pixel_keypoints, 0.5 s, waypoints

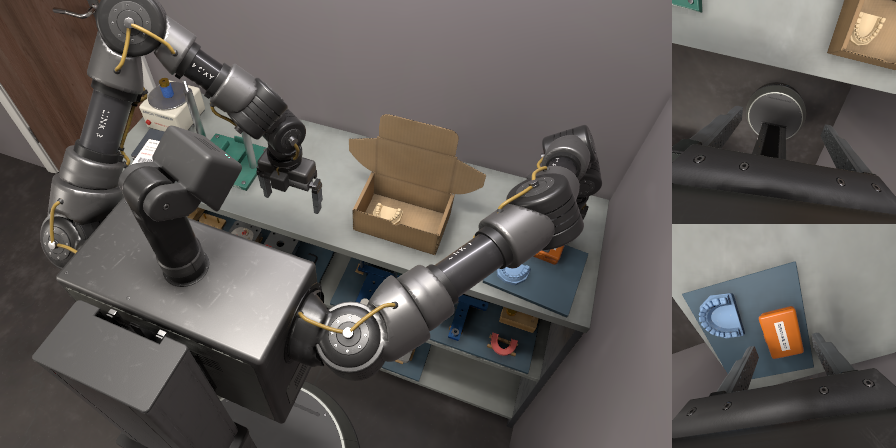R 504 23 1259, 3 60 80, 49 -71 51, 76. L -95 -54 1173, 4 60 80, 92 30 -27, 110. Base. Camera 1123, -4 -60 -80

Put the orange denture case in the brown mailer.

R722487533 L450405500
